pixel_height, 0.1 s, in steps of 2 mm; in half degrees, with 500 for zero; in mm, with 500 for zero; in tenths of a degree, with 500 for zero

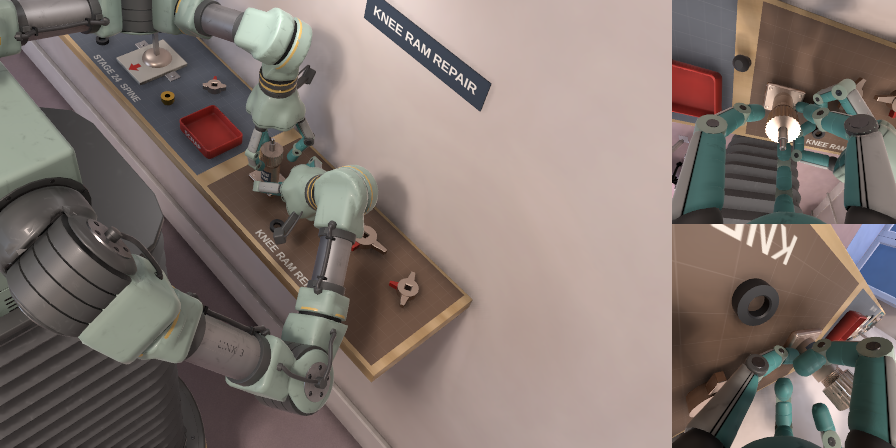R 28 985 827, -38 72 58, -41 -69 59, 17, tips 0 11 140, 16 10 109, -16 9 109. L 4 912 854, 0 100 0, 100 0 -7, 51, tips 0 33 146, 29 -16 146, -29 -17 147. Base. Camera 1814, 10 79 61, 99 -12 0

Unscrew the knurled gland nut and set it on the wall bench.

R281199405496500499516t500452518i500500501m500500500 L272151451500570500484t500489500i490505500m510506500 B500500500
